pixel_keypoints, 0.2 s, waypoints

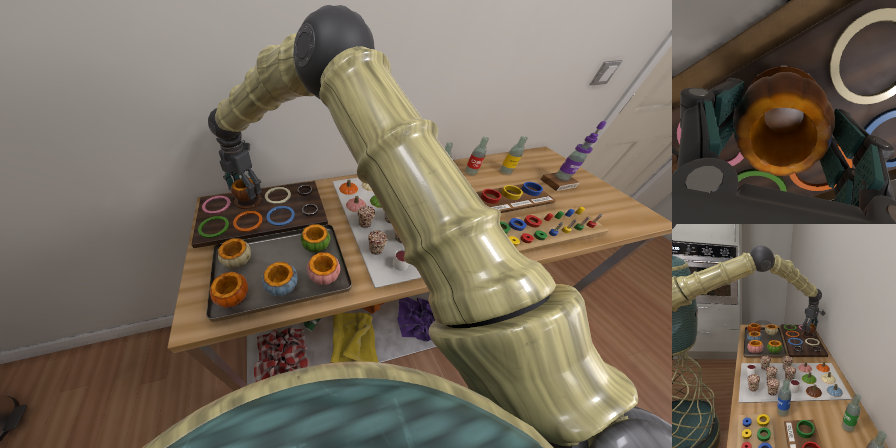R -319 -123 892, -1 71 71, 86 37 -36, 84. Base. Head -16 45. Camera 619, 0 -70 -71

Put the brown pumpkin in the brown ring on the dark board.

R400405510400444507420457511 B500500499 E501500
